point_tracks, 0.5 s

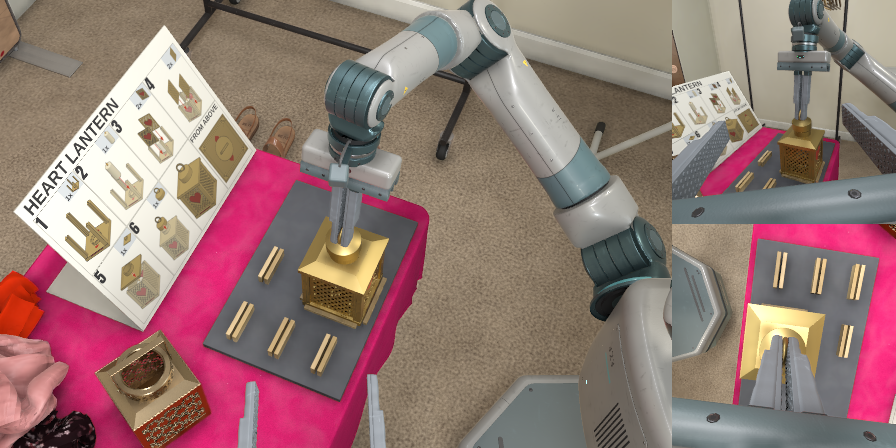R 9 16 1134, -8 69 72, -92 -33 22, 5. L -27 193 876, -2 -79 62, 100 -7 -7, 128. Base. Camera 1150, 1 -56 -83
0: (348.2, 174.7, 1.047)
1: (348.8, 236.5, 1.131)
2: (333.3, 230.9, 1.137)
10: (311.0, 495.8, 0.802)
11: (375.4, 386.9, 0.871)
12: (247.8, 394.5, 0.881)
base: (0.000, 0.000, 0.000)

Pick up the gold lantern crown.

0: (349.7, 175.4, 1.058)
1: (348.3, 236.6, 1.142)
2: (335.8, 232.2, 1.146)
10: (310.9, 495.9, 0.802)
11: (375.2, 387.0, 0.871)
12: (247.6, 394.5, 0.881)
